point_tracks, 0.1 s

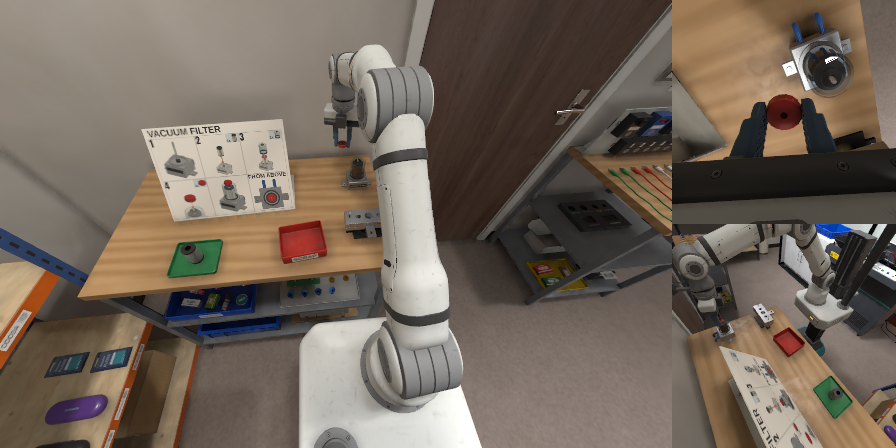R 22 -278 814, 1 62 79, 98 14 -12, 31. Camera 657, 0 -61 -79
0: (342.0, 106.6, 0.719)
1: (334.1, 141.0, 0.817)
2: (348.8, 142.4, 0.811)

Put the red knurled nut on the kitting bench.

0: (325.3, 113.1, 0.740)
1: (321.0, 146.0, 0.838)
2: (332.4, 147.4, 0.832)
